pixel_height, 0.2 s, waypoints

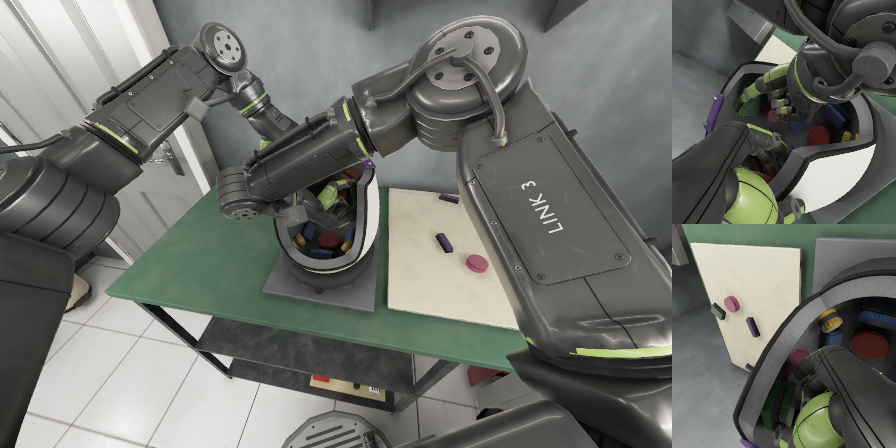R 42 263 381, 75 -14 65, 25 96 -8, 18, tips 9 29 122, 13 79 124, 6 45 63, -10 43 56, -22 42 50. L -106 254 428, -12 97 23, -95 -17 25, 26, tips 17 -25 124, 28 -67 125, 7 -66 125, -10 -43 56, -22 -42 51. Base. Camera 501, 0 68 73, 100 0 0

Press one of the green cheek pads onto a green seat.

R357193232500500499503t499498499i500505499m500500500r500500500l500500500 L287176243500501502485t506449471i492527489m497526486r500501500l501501501 B500500500
